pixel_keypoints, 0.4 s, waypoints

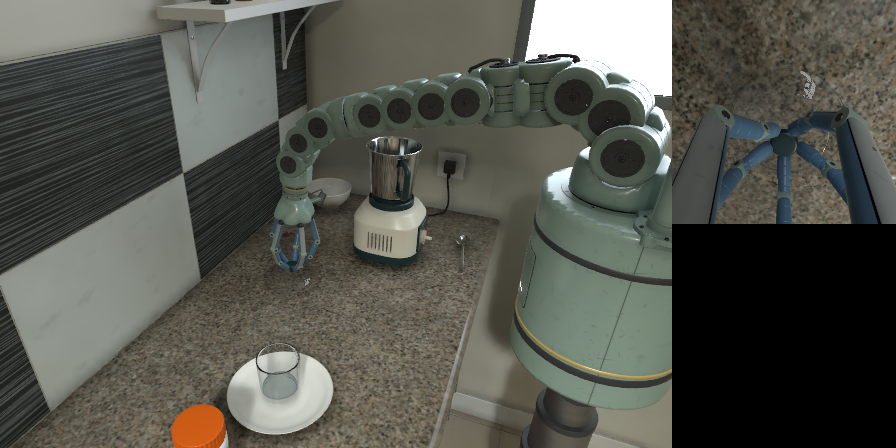R -110 99 1242, -8 85 52, -17 50 -85, 23, tips 0 -17 191, 17 -5 191, 11 15 191, -11 15 191, -16 -5 191. Camera 738, 0 -88 -48

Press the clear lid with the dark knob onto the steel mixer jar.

R463413446464476444461484453t500521491i471510487m483477487r517476487l529510486
